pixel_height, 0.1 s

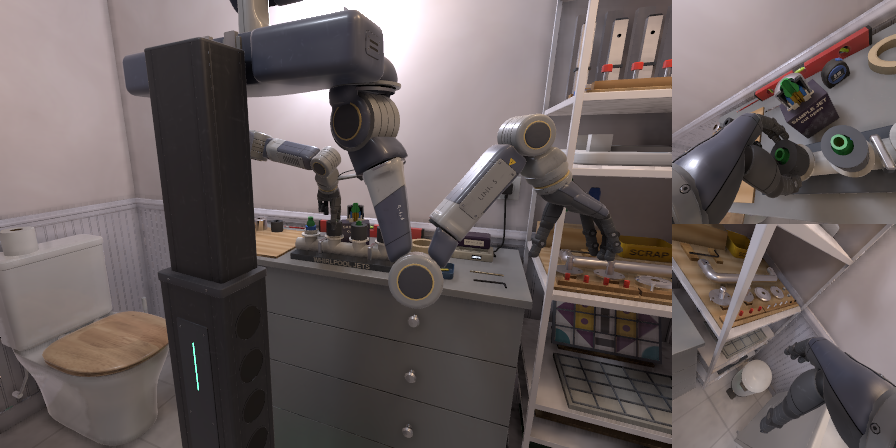R 425 200 603, -1 100 0, 100 1 2, 96, tips 15 -12 123, 21 106 124, 4 106 125, -13 107 122, -28 104 102. L -6 264 1089, 0 100 0, -6 0 -100, 59, tips 15 -10 124, 24 -83 126, 6 -84 126, -10 -40 66, -21 -40 59. Base. Camera 388, 0 24 97, 100 1 0

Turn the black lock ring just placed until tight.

R565250188500500500500 L334223124500500500501t500500500i500500500m500500500r500500500l499500499 B500500500
